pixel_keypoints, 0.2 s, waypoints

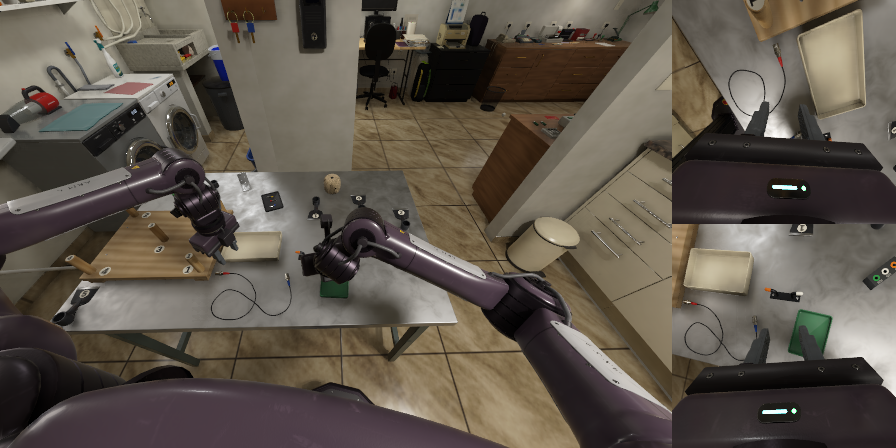R -46 102 611, -23 17 96, 95 -15 26, 42. L -310 85 643, -5 64 76, 40 -69 61, 42. Base. Head 12 49. Camera 684, 0 -66 -75

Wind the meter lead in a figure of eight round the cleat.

R461554512449562511471553509 L371503517386528514376554510
